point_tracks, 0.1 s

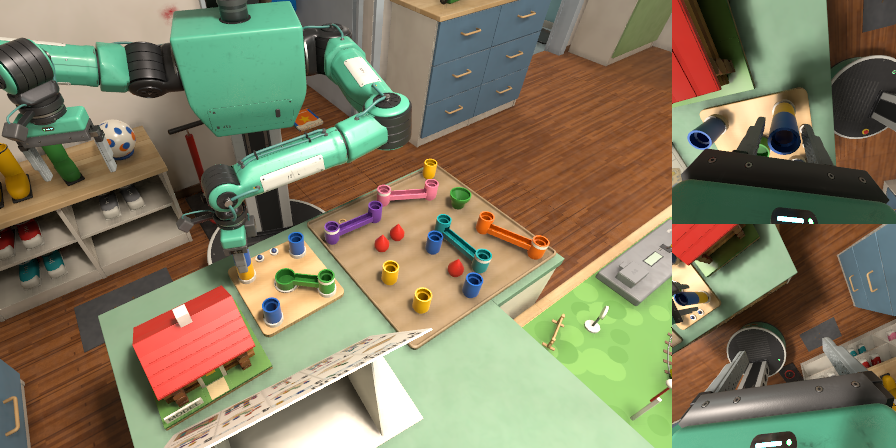R -509 -109 803, 1 70 71, -97 17 -15, 110. L -215 76 929, 2 70 72, -18 -70 69, 54. Base. Camera 1561, -1 -70 -71
0: (46.8, 114.2, 0.717)
1: (113.0, 163.2, 0.812)
2: (42.8, 173.2, 0.793)
10: (230.9, 219.2, 0.843)
11: (241.1, 244.2, 0.955)
12: (241.8, 268.6, 0.903)
base: (0.000, 0.000, 0.000)

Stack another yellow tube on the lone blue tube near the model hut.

0: (47.0, 114.1, 0.717)
1: (113.1, 163.2, 0.813)
2: (42.8, 173.1, 0.793)
10: (229.5, 212.0, 0.828)
11: (240.0, 238.2, 0.939)
12: (240.7, 262.8, 0.888)
